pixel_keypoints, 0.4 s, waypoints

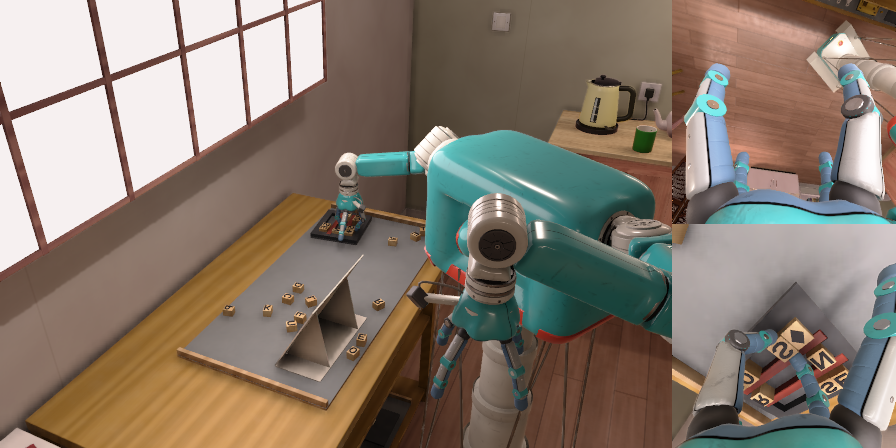R 47 10 2010, 5 88 48, -94 -12 31, 22, tips 0 -19 123, 96 0 108, 0 17 123, -98 0 106. L 191 192 831, 2 87 50, -55 -41 73, 126, tips 0 73 123, 73 0 123, 0 -73 123, -73 0 123. Base. Camera 1043, -2 -87 -49

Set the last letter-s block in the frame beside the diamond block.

R512454500522504498505502501t500490500i502500498m500508499r500500500 L649605500604670500682764499 B501500500
